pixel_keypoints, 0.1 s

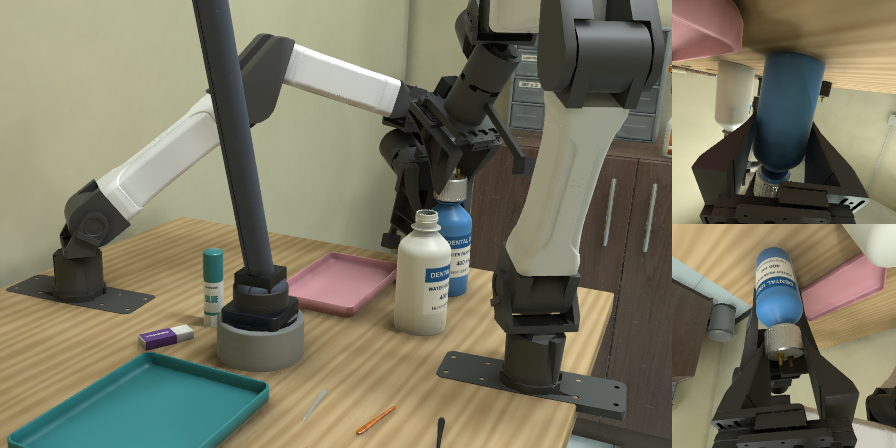R 159 -55 1054, -35 68 65, -78 17 -60, 44. L 155 26 1085, 35 60 -72, 93 -10 36, 63. Camera 403, 3 -96 -29

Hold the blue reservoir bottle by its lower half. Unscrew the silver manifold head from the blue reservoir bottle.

R665336516623433503606444498 L572453500630522499585530502
